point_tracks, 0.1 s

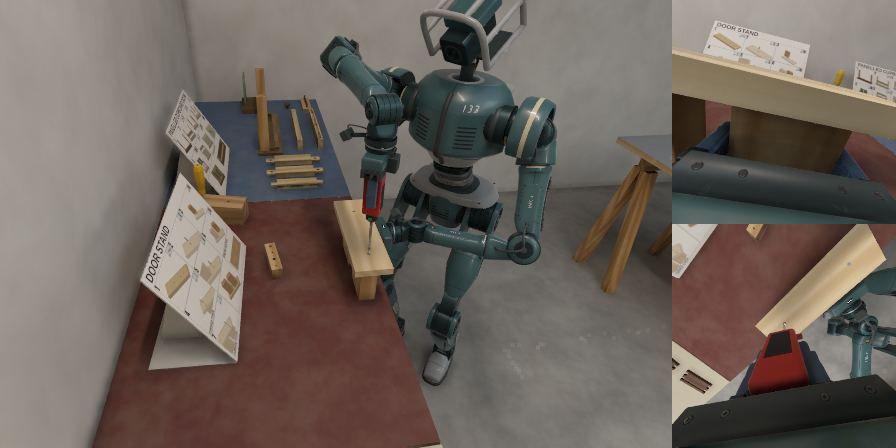R 89 -62 986, -4 82 57, 35 -52 78, 42. L 34 34 1254, -99 7 -15, -16 -57 80, 100. Base. Camera 822, 3 -82 -58
0: (378.6, 148.5, 0.918)
1: (369.5, 202.8, 0.962)
2: (377.1, 190.2, 1.010)
10: (386.1, 231.8, 1.272)
11: (343.0, 222.9, 1.302)
12: (350.5, 247.2, 1.206)
base: (0.000, 0.000, 0.000)

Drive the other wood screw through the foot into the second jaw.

0: (377.4, 155.7, 0.925)
1: (369.4, 208.0, 0.974)
2: (375.8, 197.1, 1.014)
10: (386.3, 233.0, 1.275)
11: (343.4, 225.4, 1.301)
12: (350.4, 247.3, 1.212)
